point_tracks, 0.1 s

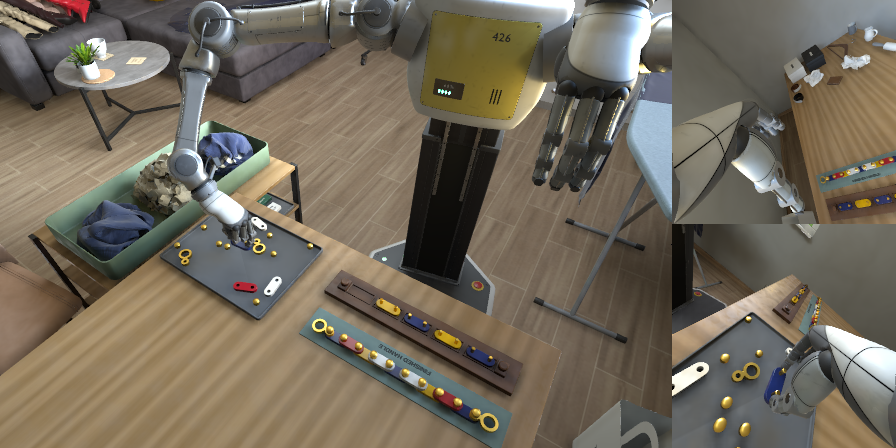R -247 38 1072, 0 71 71, 86 36 -36, 27, tips 13 19 134, 17 77 135, 7 47 72, -11 45 64. L 254 -93 488, 1 71 71, 37 -66 65, 104, tips 9 10 133, 25 -112 135, 6 -113 135, -11 -113 131. Base. Camera 863, -1 -71 -71
0: (231.1, 203.4, 0.988)
1: (232.5, 234.4, 1.081)
2: (246.6, 241.1, 1.064)
3: (0.013, 0.019, 0.134)
4: (0.017, 0.077, 0.135)
5: (0.007, 0.047, 0.072)
6: (-0.011, 0.045, 0.064)
10: (594.5, 40.2, 0.403)
11: (551.8, 118.0, 0.528)
12: (548.9, 174.6, 0.447)
13: (0.009, 0.010, 0.133)
14: (0.025, -0.112, 0.135)
15: (0.006, -0.113, 0.135)
16: (-0.011, -0.113, 0.131)
base: (0.000, 0.000, 0.000)

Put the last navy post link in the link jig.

0: (251.2, 209.5, 0.972)
1: (253.6, 241.6, 1.063)
2: (263.5, 246.4, 1.051)
3: (0.013, 0.025, 0.133)
4: (0.017, 0.070, 0.134)
5: (0.007, 0.047, 0.073)
6: (-0.010, 0.045, 0.064)
10: (594.8, 40.0, 0.403)
11: (551.8, 117.9, 0.528)
12: (548.8, 174.4, 0.447)
base: (0.000, 0.000, 0.001)
